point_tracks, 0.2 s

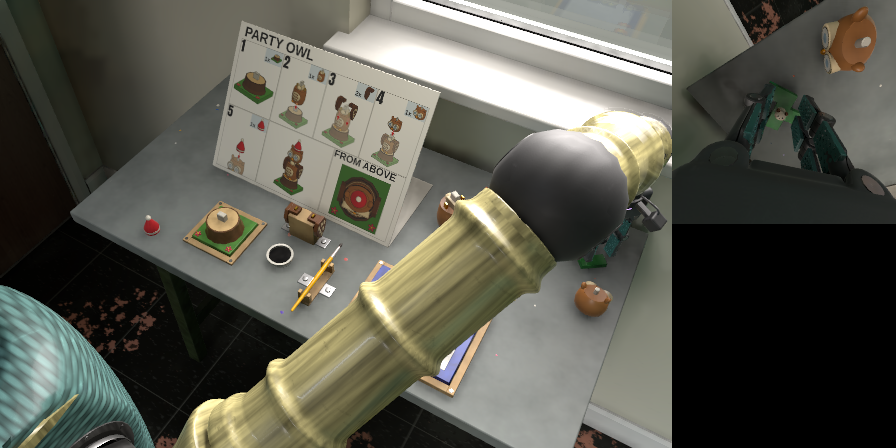R 463 33 1116, 1 66 75, -96 20 -17, 34. Base. Camera 1709, 0 -65 -76
0: (617.5, 195.0, 1.026)
1: (608.5, 238.4, 1.121)
2: (581.5, 244.7, 1.111)
base: (0.000, 0.000, 0.000)

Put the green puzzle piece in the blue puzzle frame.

0: (611.7, 201.7, 1.043)
1: (603.3, 243.8, 1.138)
2: (576.6, 250.0, 1.129)
